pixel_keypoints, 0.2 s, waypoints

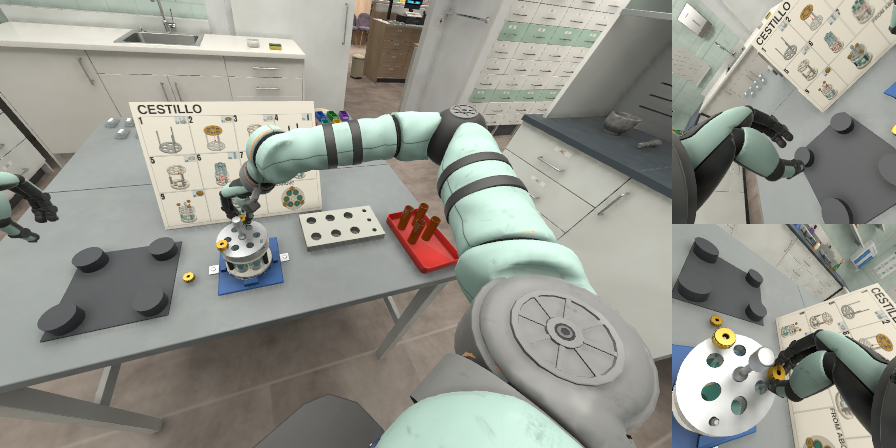R -207 -13 519, -9 70 71, -92 -33 22, 14, tips 11 26 104, 20 54 105, 6 52 105. L -444 2 350, -9 69 71, 30 70 -65, 28, tips 13 -19 105, 20 -59 106, 5 -60 106. Base. Camera 495, 9 -69 -71

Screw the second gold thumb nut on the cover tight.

R392420494407494495401486498t504509498i499495499m500497499 L127390499t500500500i500500500m500500500 B500500500
